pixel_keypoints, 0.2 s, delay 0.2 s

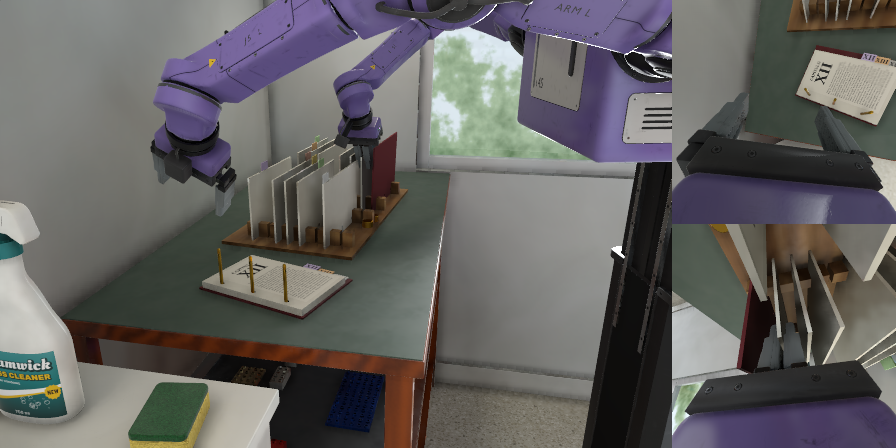R 74 -155 1352, 17 68 71, -94 -10 32, 8. L -220 -54 841, -20 51 84, 87 48 -8, 94. Base. Camera 436, -1 -94 -34

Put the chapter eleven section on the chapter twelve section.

R522327490532386491524386490 L357373500 B500500500
